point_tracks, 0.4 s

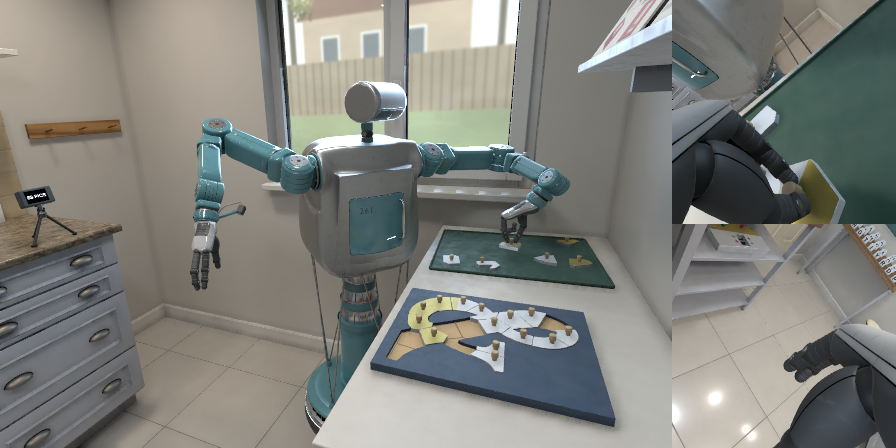R -330 132 1034, 2 94 33, -6 33 -94, 96, tips 15 -12 123, 21 106 124, 4 106 125. L 586 51 1316, 5 96 28, 97 3 -24, 2, tips 15 -35 124, 16 -59 126, 7 -44 65. Base. Camera 527, -4 -96 -28
0: (203.0, 230.4, 0.995)
1: (216.6, 263.8, 1.089)
2: (200.7, 283.7, 0.980)
3: (0.015, -0.012, 0.123)
4: (0.021, 0.106, 0.124)
5: (0.004, 0.106, 0.125)
10: (513.6, 203.2, 1.282)
11: (514.1, 238.3, 1.313)
12: (507.2, 238.0, 1.319)
13: (0.015, -0.035, 0.124)
14: (0.016, -0.059, 0.126)
15: (0.007, -0.044, 0.065)
base: (0.000, 0.000, 0.000)

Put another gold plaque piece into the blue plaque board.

10: (508.0, 207.1, 1.230)
11: (508.0, 243.1, 1.265)
12: (501.9, 243.5, 1.264)
13: (0.016, -0.042, 0.122)
14: (0.017, -0.052, 0.124)
15: (0.007, -0.044, 0.066)
